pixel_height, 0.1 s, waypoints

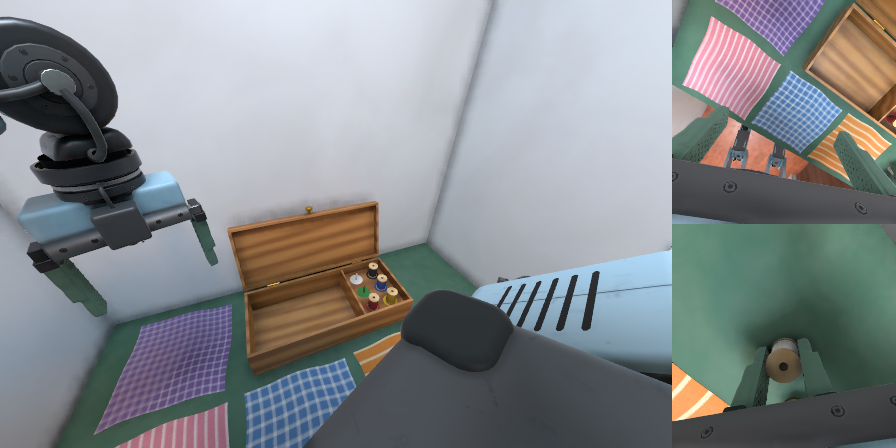R 406 591 356, 5 98 19, 98 -1 -20, 29. L -223 211 202, 0 100 0, 74 0 67, 110. Base. Head -42 33. Camera 616, 0 55 84, 100 0 0

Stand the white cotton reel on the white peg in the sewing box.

R482331031500500501496 B500500500
